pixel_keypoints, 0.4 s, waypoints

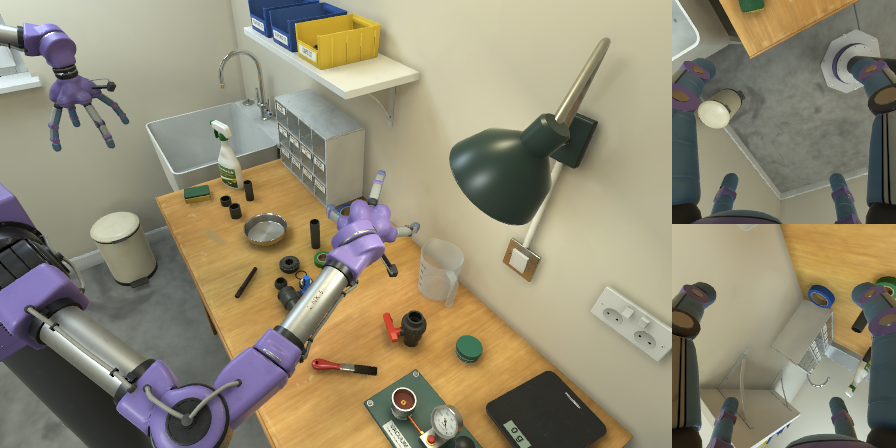R 92 -17 1036, 19 -22 96, -97 -22 14, 195, tips 0 -110 179, 110 0 179, 0 109 179, -109 0 179. L -774 -291 1297, 1 76 65, 78 40 -48, 195, tips 0 110 179, 110 0 179, 0 -110 179, -110 0 179. Camera 968, -1 -76 -65

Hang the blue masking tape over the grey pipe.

R531523604583487549507481592t500500500i500500500r500500500 L242308500
